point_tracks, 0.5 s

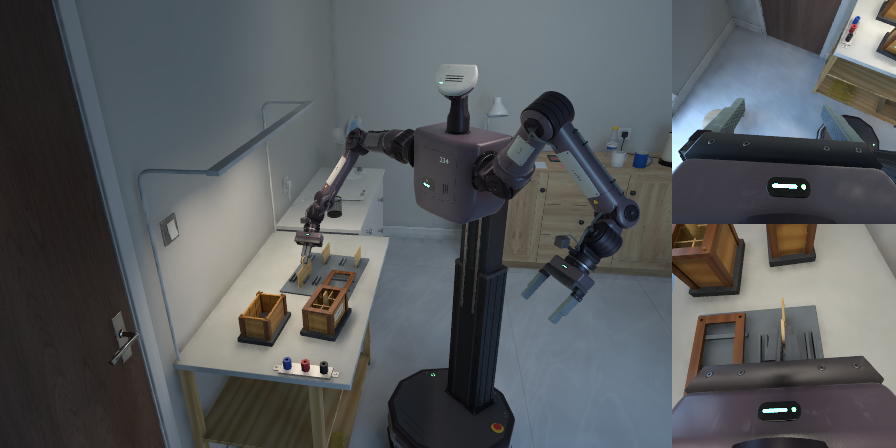R -131 151 2001, -19 91 -37, -95 -9 29, 3. L 490 195 1168, -63 76 16, -16 -32 93, 110. Base. Camera 1055, -4 -91 -41
0: (309.5, 232.9, 2.045)
1: (305.9, 259.9, 1.997)
2: (300.6, 259.3, 2.004)
10: (574.2, 266.8, 1.149)
11: (524.8, 291.9, 1.228)
12: (554.9, 318.0, 1.107)
base: (0.000, 0.000, 0.000)

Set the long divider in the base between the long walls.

0: (309.7, 232.9, 2.044)
1: (305.8, 259.9, 1.997)
2: (301.2, 259.4, 2.003)
10: (574.3, 266.9, 1.149)
11: (524.9, 292.0, 1.228)
12: (555.0, 318.1, 1.107)
